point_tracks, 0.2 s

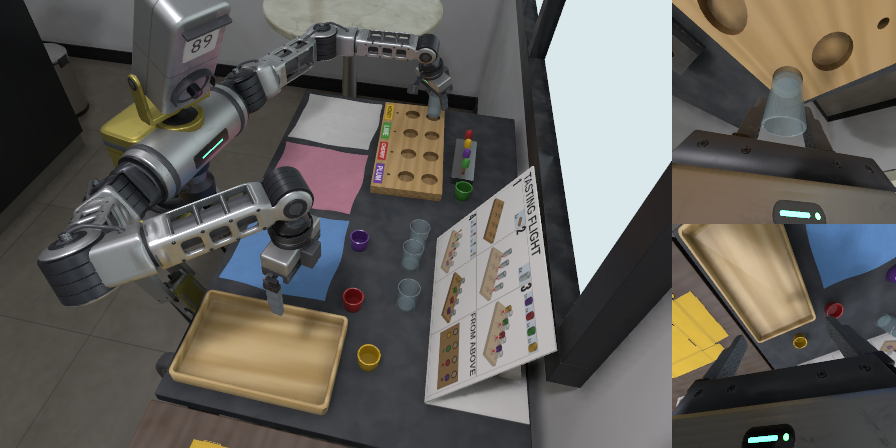R -71 100 823, -1 68 73, 43 -66 62, 110. L 315 -377 1461, 32 47 82, -50 -65 57, 47. Base. Camera 1665, 1 -68 -73
0: (290.0, 234.4, 0.735)
1: (274.8, 309.3, 0.782)
2: (311.2, 254.3, 0.863)
10: (431.3, 71.7, 1.362)
11: (430.8, 94.9, 1.480)
12: (444.4, 106.0, 1.441)
base: (0.000, 0.000, 0.000)

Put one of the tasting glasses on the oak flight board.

0: (290.0, 234.5, 0.735)
1: (274.8, 309.4, 0.782)
2: (311.2, 254.4, 0.863)
10: (431.3, 72.4, 1.364)
11: (431.2, 95.8, 1.480)
12: (444.0, 106.3, 1.444)
